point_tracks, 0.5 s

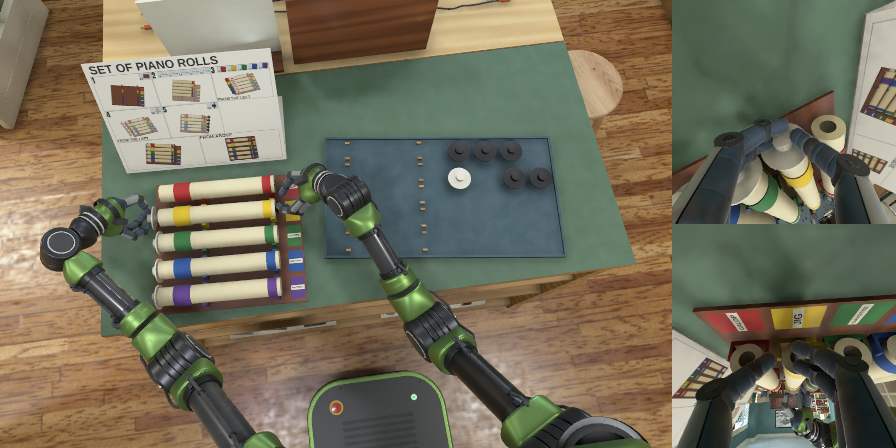R -129 -62 1220, -66 28 70, 11 96 -27, 17, tips 0 -18 145, 12 17 147, -12 17 146. L -470 -18 1211, 34 -2 94, 28 -95 -12, 8, tips 0 15 145, 12 -4 145, -12 -18 147. Base. Camera 1194, 0 -30 -95
0: (313.6, 181.8, 1.136)
1: (282.6, 191.0, 1.225)
2: (283.8, 205.1, 1.215)
3: (0.000, -0.018, 0.145)
4: (0.012, 0.017, 0.147)
5: (-0.012, 0.017, 0.146)
10: (106.5, 215.9, 1.098)
11: (145.8, 210.3, 1.209)
12: (143.1, 221.3, 1.212)
13: (0.000, 0.015, 0.145)
14: (0.012, -0.004, 0.145)
15: (-0.012, -0.018, 0.147)
base: (0.000, 0.000, 0.000)

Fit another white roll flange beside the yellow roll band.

3: (0.000, -0.017, 0.146)
10: (105.8, 216.9, 1.103)
11: (146.8, 212.2, 1.211)
12: (145.2, 219.9, 1.214)
13: (0.000, 0.011, 0.143)
14: (0.012, -0.004, 0.144)
15: (-0.012, -0.011, 0.144)
